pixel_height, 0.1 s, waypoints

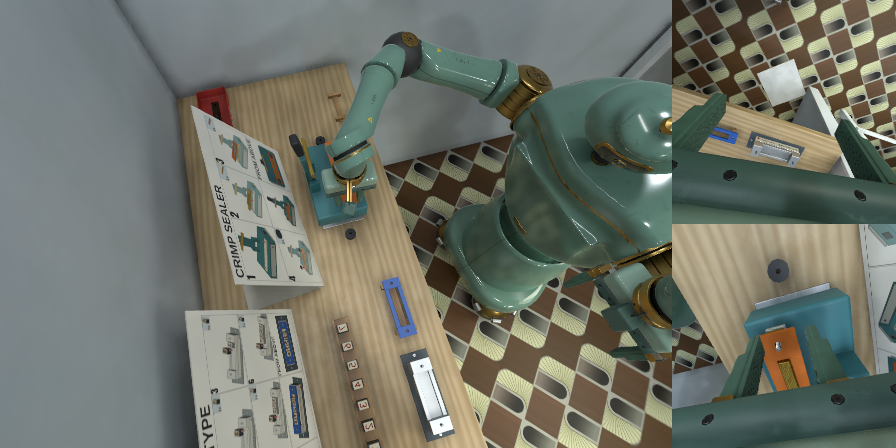R 17 761 370, 0 100 1, -98 0 -21, 42. L 417 598 73, 0 100 0, 39 0 -92, 110. Base. Camera 876, -2 93 37, 100 2 0

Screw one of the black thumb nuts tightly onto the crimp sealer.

R349209109500494500500 L595315278500500500500 B500500500
